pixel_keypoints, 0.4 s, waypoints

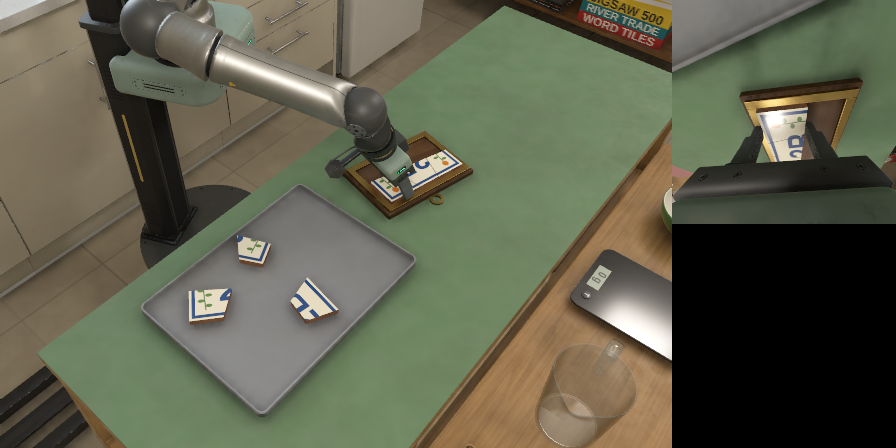R 113 -80 1183, 32 43 84, -56 -63 54, 60. Camera 864, 2 -66 -75

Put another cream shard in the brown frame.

R542382498575457494544413502
